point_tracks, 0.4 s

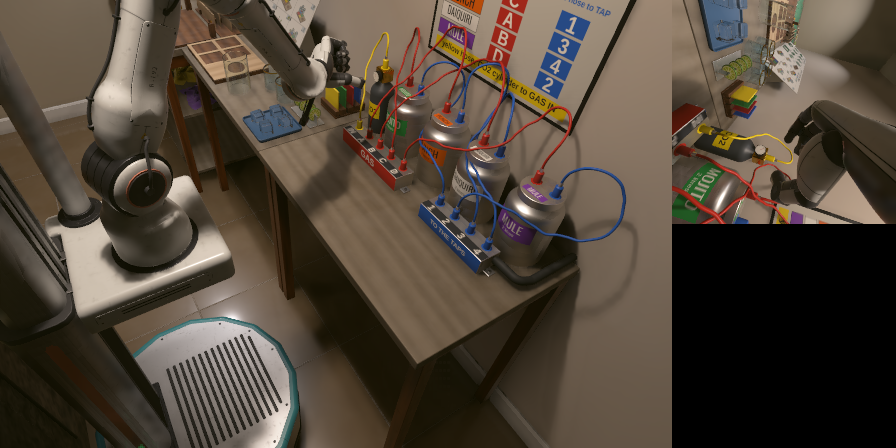R 51 -425 1247, 78 -8 62, -50 -67 54, 37, tips 20 26 165, 21 107 167, 9 62 105, -14 57 93, -31 56 83. Base. Camera 866, 2 -69 -72
0: (319.1, 68.2, 1.173)
1: (358.3, 78.8, 1.231)
2: (347.8, 69.0, 1.262)
3: (0.020, 0.026, 0.165)
4: (0.021, 0.107, 0.167)
5: (0.009, 0.062, 0.105)
6: (-0.014, 0.057, 0.093)
7: (-0.031, 0.056, 0.083)
base: (0.000, 0.000, 0.000)

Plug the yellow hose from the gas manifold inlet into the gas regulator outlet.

0: (298.7, 77.1, 1.114)
1: (341.0, 88.2, 1.172)
2: (330.4, 77.7, 1.204)
3: (0.022, 0.026, 0.165)
6: (-0.014, 0.057, 0.094)
7: (-0.030, 0.055, 0.085)
